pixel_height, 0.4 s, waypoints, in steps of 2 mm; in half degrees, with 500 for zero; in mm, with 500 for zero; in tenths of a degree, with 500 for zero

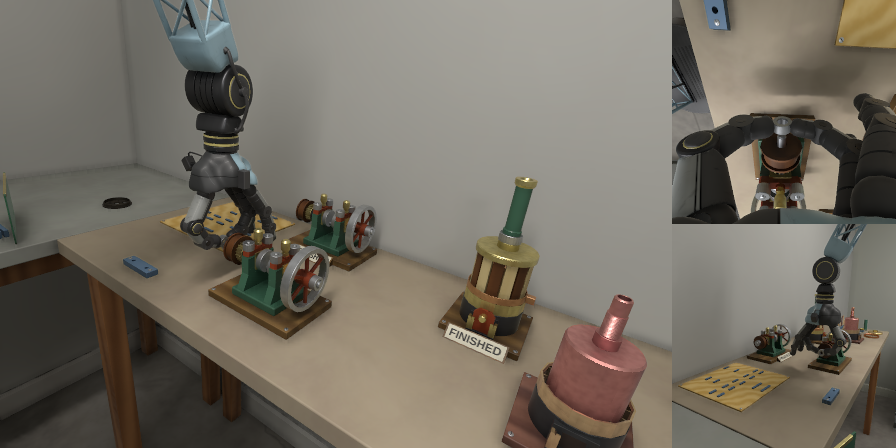R -187 314 667, 1 100 0, 58 -1 82, 17, tips 0 -23 158, 30 95 176, 0 17 160, -30 94 176. Base. Camera 1253, 3 36 93, 100 -9 0

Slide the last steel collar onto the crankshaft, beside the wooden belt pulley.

R226241469500500499486t500504498i500500500m500493497r500500500 B500500500
